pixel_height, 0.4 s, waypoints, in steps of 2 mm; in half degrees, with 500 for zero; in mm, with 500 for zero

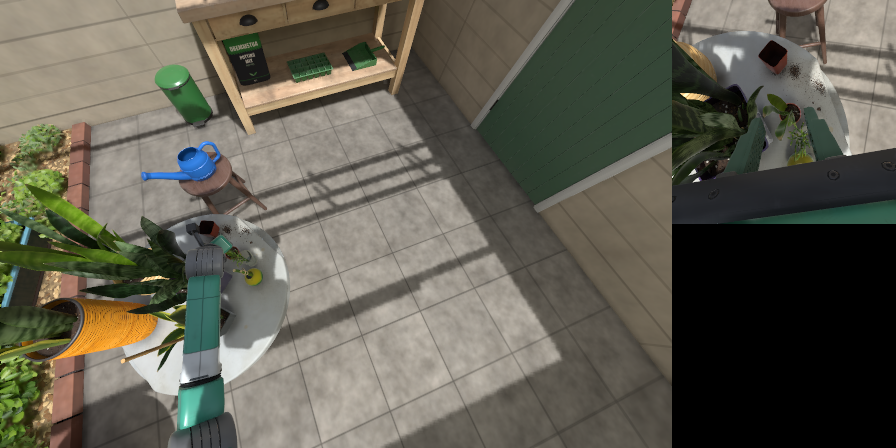R -399 709 197, -41 81 42, 71 0 70, 44. Camera 1521, 0 93 36, 100 0 0

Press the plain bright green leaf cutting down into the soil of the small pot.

R213246407500500500497
